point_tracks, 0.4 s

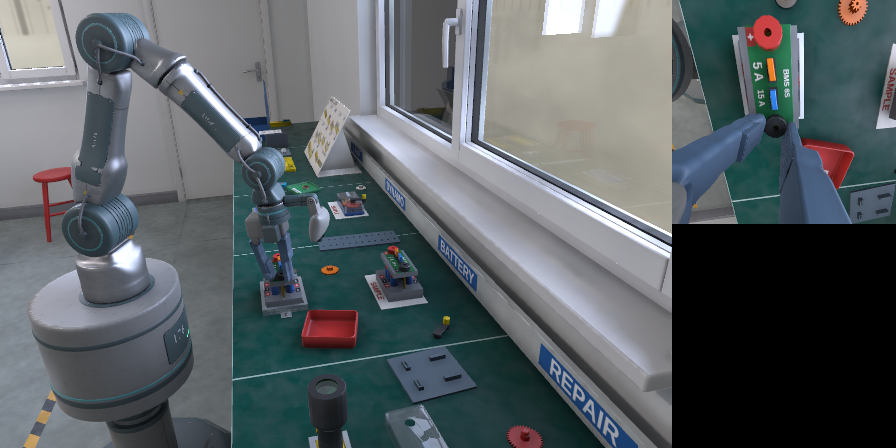R -113 114 1117, 14 92 37, 98 -7 -20, 24. Base. Camera 629, -5 -92 -39
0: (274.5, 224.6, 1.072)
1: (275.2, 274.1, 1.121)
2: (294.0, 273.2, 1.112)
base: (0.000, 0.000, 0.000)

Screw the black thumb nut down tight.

0: (271.8, 224.2, 1.072)
1: (271.9, 272.0, 1.131)
2: (289.8, 277.2, 1.093)
